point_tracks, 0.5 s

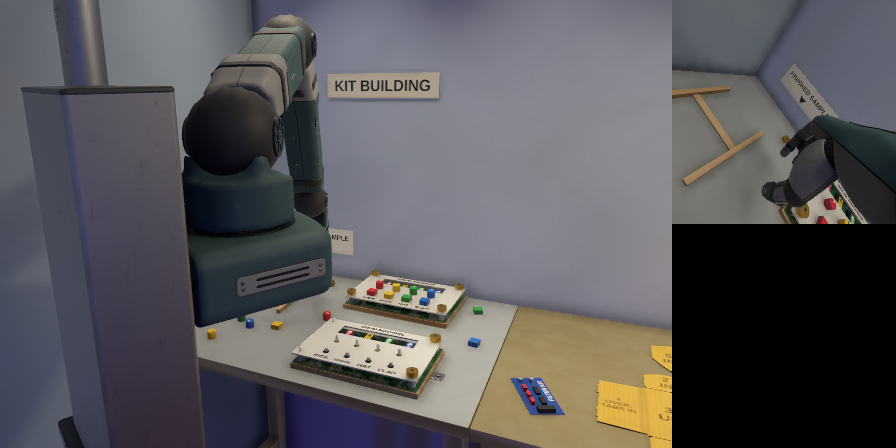R -54 118 1340, 1 97 26, 12 -26 96, 28, tips 15 17 124, 15 76 125, 6 44 74. Base. Camera 550, -1 -97 -26
0: (311.7, 223.8, 1.309)
1: (311.3, 274.2, 1.317)
2: (314.5, 267.6, 1.363)
3: (0.015, 0.017, 0.124)
4: (0.015, 0.076, 0.125)
5: (0.006, 0.044, 0.074)
base: (0.000, 0.000, 0.000)

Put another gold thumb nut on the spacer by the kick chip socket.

0: (325.5, 219.2, 1.413)
1: (324.8, 266.0, 1.422)
2: (327.8, 260.0, 1.468)
3: (0.016, 0.017, 0.124)
5: (0.006, 0.043, 0.074)
